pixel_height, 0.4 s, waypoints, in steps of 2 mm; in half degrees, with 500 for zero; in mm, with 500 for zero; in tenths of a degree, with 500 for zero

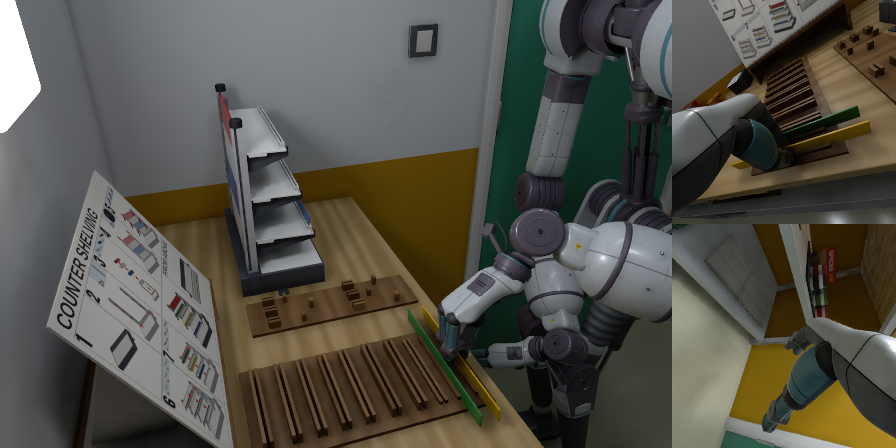R 432 1071 1107, -1 73 68, -100 -3 2, 119, tips 21 -14 152, 30 130 154, 6 130 154. L 203 649 696, -7 100 -6, 86 9 51, 0, tips 21 -47 154, 24 -71 155, 9 -54 93. Base. Camera 1534, -1 48 88, 100 3 0

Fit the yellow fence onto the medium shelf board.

Rt500500500i500500500m500500500 L457351442t501492498i501507499m500500498
